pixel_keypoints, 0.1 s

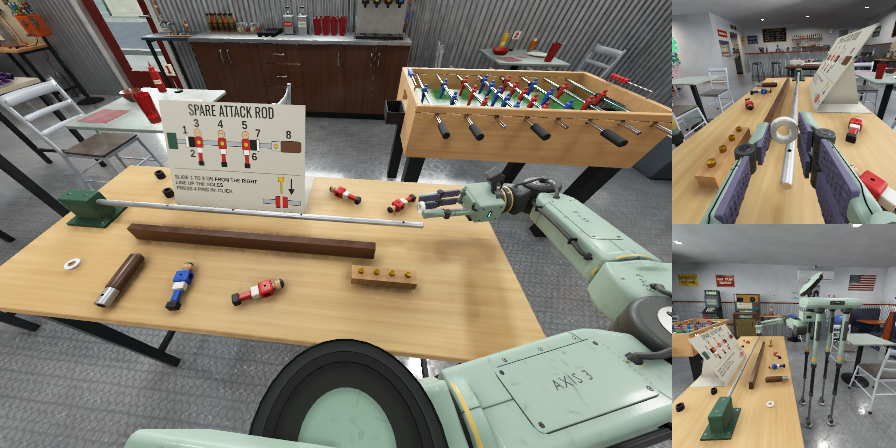R 221 -40 537, -99 10 8, -2 -71 71, 31. Base. Camera 494, 0 -68 -74

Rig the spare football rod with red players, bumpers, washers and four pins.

R657476494607487505602468494 B500500500
